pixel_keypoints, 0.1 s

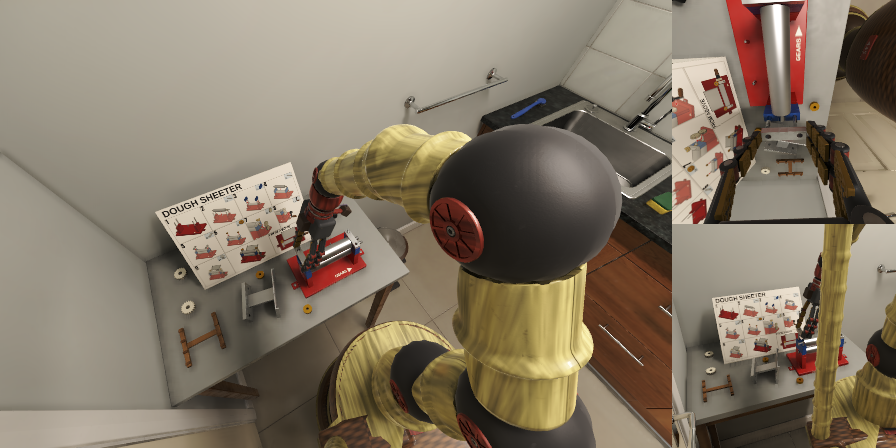R -94 85 766, -31 66 68, 49 73 -48, 71. Base. Camera 1732, 0 -57 -82

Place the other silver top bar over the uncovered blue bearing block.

R477501502461527498473560504 B500500500
